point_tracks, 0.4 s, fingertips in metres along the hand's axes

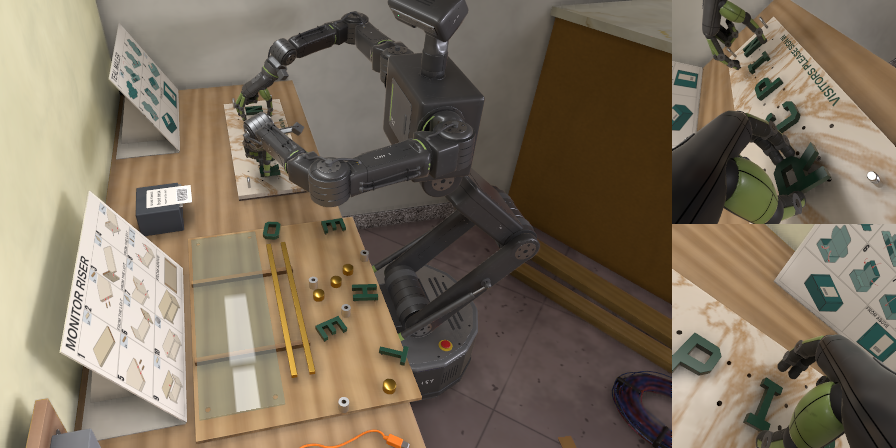R -259 -358 1835, 0 77 64, -98 14 -16, 67, tips 15 6 125, 24 87 125, 6 88 125, -10 40 66, -22 39 60. L -203 -163 1625, -1 76 65, 22 64 -74, 35, tips 15 -21 124, 24 -71 125, 7 -72 125, -10 -43 56, -22 -42 51. Base. Camera 984, 1 -76 -65
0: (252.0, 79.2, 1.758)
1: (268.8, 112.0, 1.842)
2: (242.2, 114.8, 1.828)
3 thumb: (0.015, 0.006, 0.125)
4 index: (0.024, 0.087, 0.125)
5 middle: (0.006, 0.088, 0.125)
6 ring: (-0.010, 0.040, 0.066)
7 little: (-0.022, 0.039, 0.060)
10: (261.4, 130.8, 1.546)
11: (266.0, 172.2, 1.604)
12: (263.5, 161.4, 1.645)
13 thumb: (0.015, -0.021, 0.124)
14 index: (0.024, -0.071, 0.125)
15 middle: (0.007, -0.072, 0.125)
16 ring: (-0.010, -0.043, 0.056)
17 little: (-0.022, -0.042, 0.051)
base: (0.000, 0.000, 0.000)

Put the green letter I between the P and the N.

0: (252.0, 79.1, 1.758)
1: (268.8, 111.9, 1.842)
2: (242.3, 114.8, 1.828)
3 thumb: (0.015, 0.005, 0.125)
7 little: (-0.021, 0.039, 0.059)
10: (261.4, 133.2, 1.551)
11: (265.7, 172.9, 1.615)
12: (263.8, 164.8, 1.645)
13 thumb: (0.018, -0.049, 0.116)
14 index: (0.021, -0.056, 0.121)
15 middle: (0.006, -0.057, 0.120)
16 ring: (-0.010, -0.043, 0.055)
